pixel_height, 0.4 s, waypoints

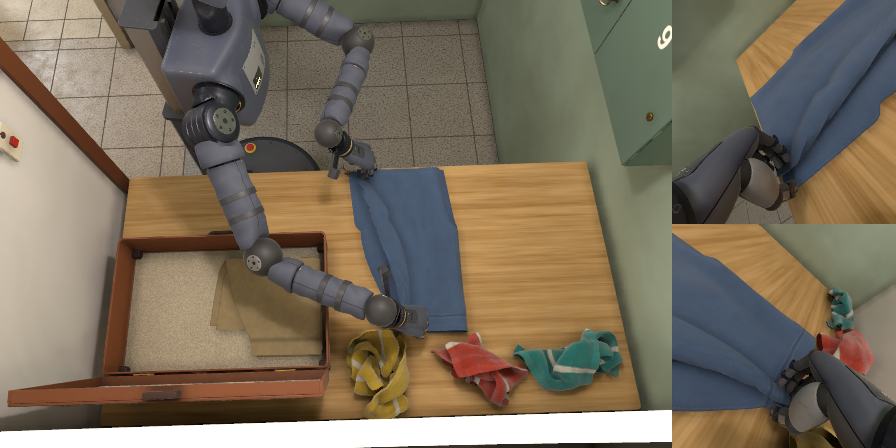R 154 1378 247, -13 99 0, 99 13 1, 25, tips 15 27 124, 21 66 126, 4 67 125, -12 67 122, -28 69 110. L 33 1379 674, -13 99 0, -99 -13 1, 25, tips 15 -27 124, 21 -67 125, 4 -66 125, -13 -67 122, -27 -69 109. Base. Camera 1402, -2 94 35, 100 2 0

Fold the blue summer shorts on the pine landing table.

R400319023500500500499t500500500i500499499m501499500r500500500l500500500 L352174022500500500499t500501500i499502500m500499501r500499500l500500500 B500500500
